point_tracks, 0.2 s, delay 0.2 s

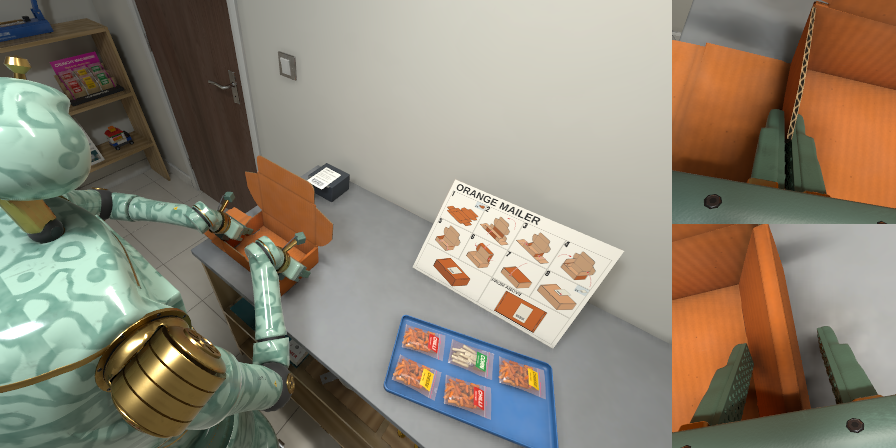R -111 134 987, 32 28 91, 78 46 -42, 51. L -295 22 1104, 39 19 90, 78 46 -43, 3. Base. Camera 1657, 2 -70 -71
0: (279.2, 260.4, 0.878)
1: (289.4, 261.6, 1.001)
2: (306.7, 273.9, 0.972)
10: (222.0, 222.7, 0.995)
11: (249.2, 231.1, 1.099)
12: (244.8, 227.9, 1.108)
base: (0.000, 0.000, 0.000)

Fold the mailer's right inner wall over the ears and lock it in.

0: (281.7, 263.9, 0.878)
1: (292.5, 263.7, 1.001)
2: (309.8, 275.9, 0.972)
10: (222.3, 223.2, 0.996)
11: (249.3, 231.3, 1.100)
12: (245.4, 228.5, 1.109)
